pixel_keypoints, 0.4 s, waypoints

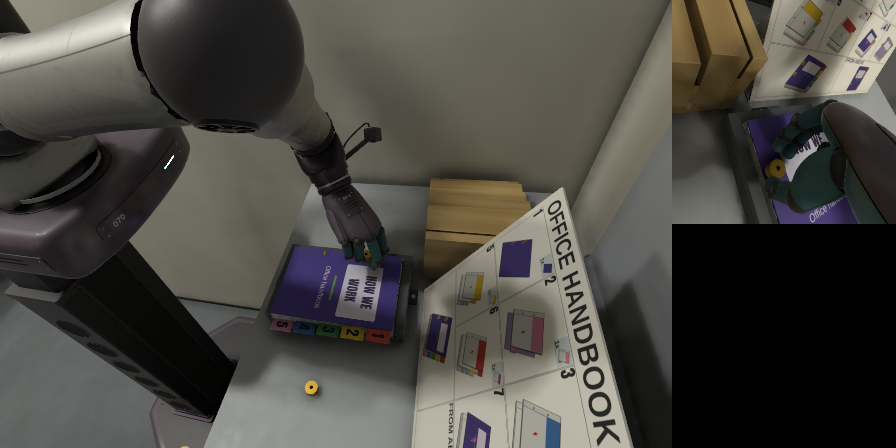R 57 51 659, 13 68 72, 51 58 -64, 26, tips 14 26 124, 23 67 125, 7 67 125, -10 40 66, -22 39 60. Base. Camera 586, -13 -68 -72

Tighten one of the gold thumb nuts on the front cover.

R524471499515543481544538520t500500500i500501500m500501500r500501499l500500500 B500500500
